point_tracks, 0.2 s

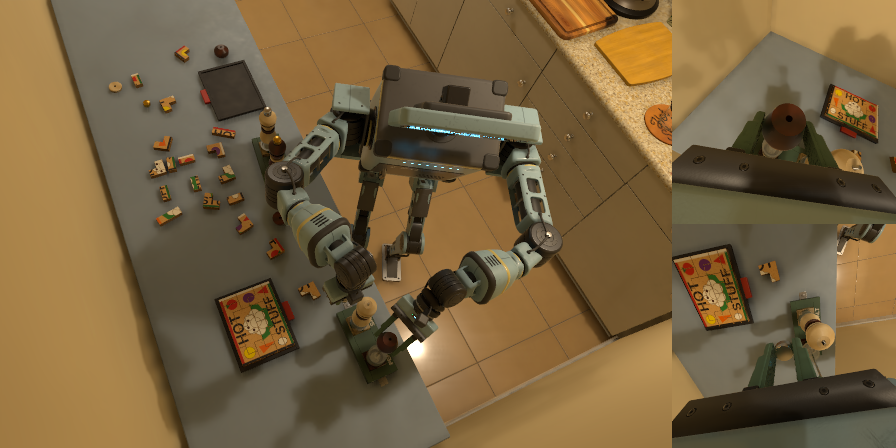R 18 183 1301, -11 44 89, 88 -37 29, 24. L 130 297 1306, -66 69 31, -63 -73 27, 53. Base. Camera 1514, 10 -43 -90
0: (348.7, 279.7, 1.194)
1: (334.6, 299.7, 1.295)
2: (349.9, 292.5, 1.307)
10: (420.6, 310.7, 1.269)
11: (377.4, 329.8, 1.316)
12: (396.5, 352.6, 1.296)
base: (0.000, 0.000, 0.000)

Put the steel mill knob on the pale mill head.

0: (348.7, 279.7, 1.194)
1: (336.6, 298.7, 1.296)
2: (347.9, 293.4, 1.306)
10: (418.2, 313.4, 1.290)
11: (376.3, 332.7, 1.337)
12: (394.0, 353.9, 1.318)
